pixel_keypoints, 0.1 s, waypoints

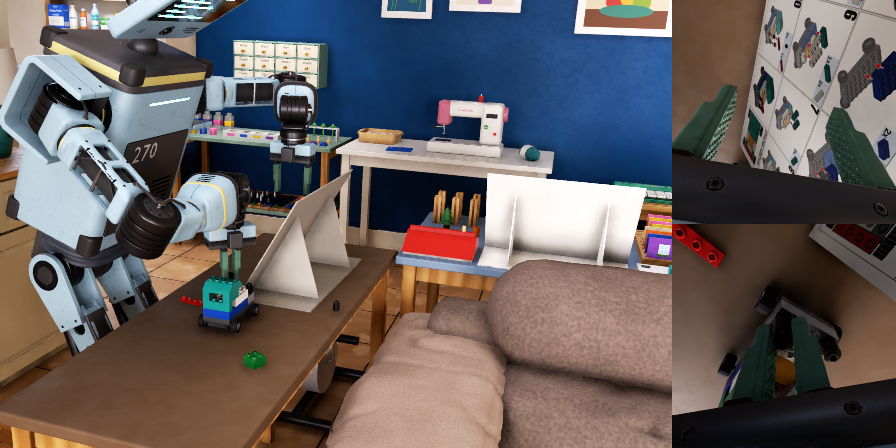R -246 118 1610, -3 96 27, 89 -10 45, 14. L -117 -95 1831, -4 96 27, 95 12 -28, 70. Base. Camera 655, 4 -96 -28

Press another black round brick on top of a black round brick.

R394499500385576499403572501 L456378500471448500440442500 B500500500
